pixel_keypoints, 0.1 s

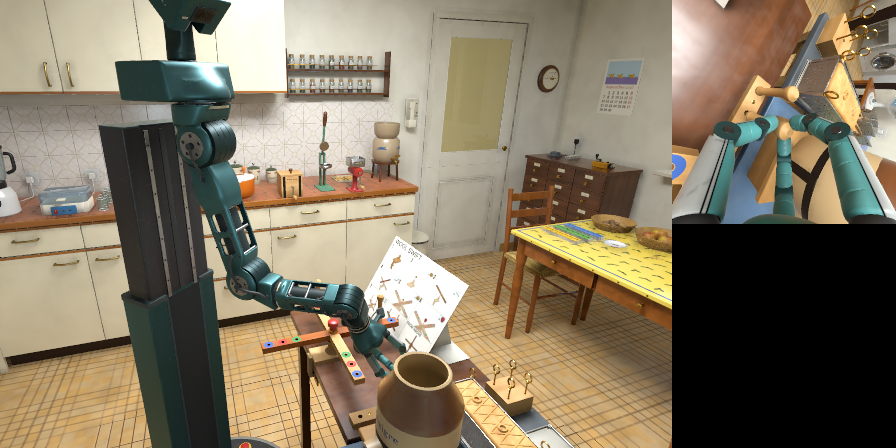R 154 369 1010, 64 77 7, 31 -18 -93, 17, tips 0 -17 152, 14 8 152, -15 9 152. Base. Camera 1599, 0 -94 -34

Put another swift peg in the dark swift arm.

R525641508553694498556697512t500512495i486492492m516491491 B500500500
